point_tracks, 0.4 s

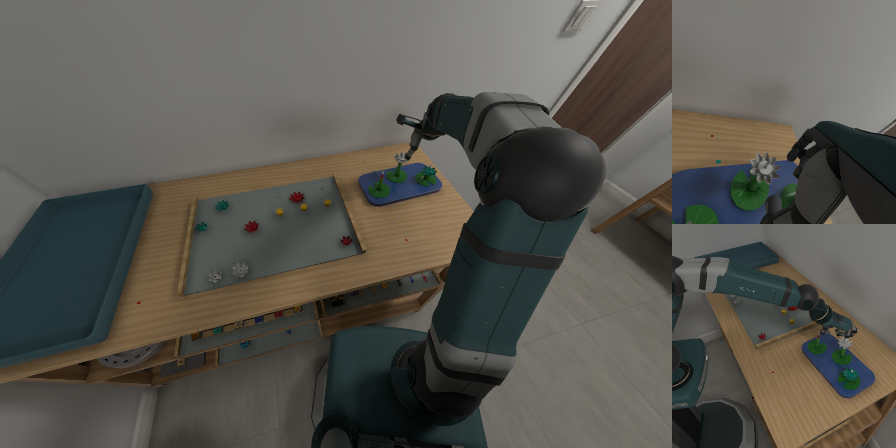R 244 -243 754, -20 52 83, 41 -73 55, 32, tips 16 14 109, 15 79 109, 6 43 74. Camera 615, 0 -61 -80
0: (426.6, 118.7, 0.654)
1: (405.5, 155.3, 0.740)
2: (409.1, 146.7, 0.768)
3: (0.016, 0.014, 0.109)
4: (0.015, 0.079, 0.109)
5: (0.006, 0.043, 0.074)

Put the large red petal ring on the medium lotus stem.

0: (387.2, 133.8, 0.669)
1: (369.3, 167.6, 0.752)
2: (372.5, 158.3, 0.782)
3: (0.015, 0.015, 0.109)
